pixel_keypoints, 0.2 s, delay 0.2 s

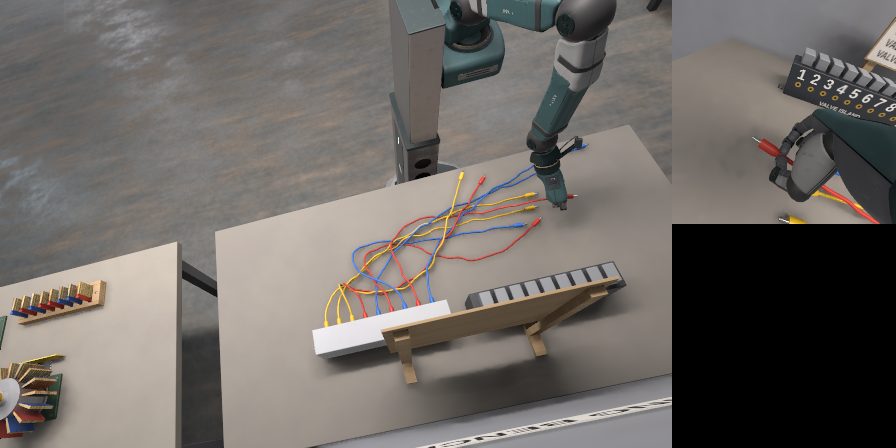R 683 -75 1165, 52 26 82, 1 95 -30, 0, tips 19 36 106, 20 52 108, 7 46 63. Base. Camera 2004, -18 -42 -89

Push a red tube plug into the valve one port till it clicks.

R719452480727461474725475477t500508497i500493496m500500500 B500500500
